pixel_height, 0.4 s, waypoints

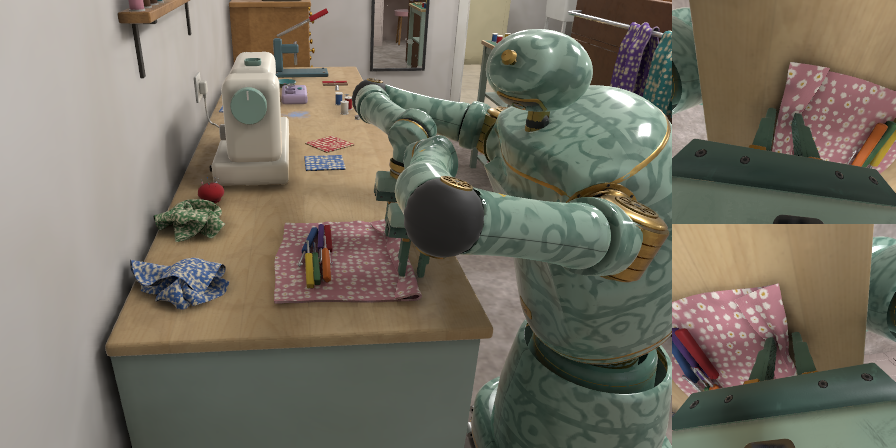R 126 529 1008, -9 100 -1, 99 9 5, 24. L 138 530 857, -9 100 -1, -99 -9 -4, 24. Base. Camera 686, 0 46 89, 100 0 0

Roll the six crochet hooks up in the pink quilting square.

R410229156500500487500 L426268155501500486500 B500500500
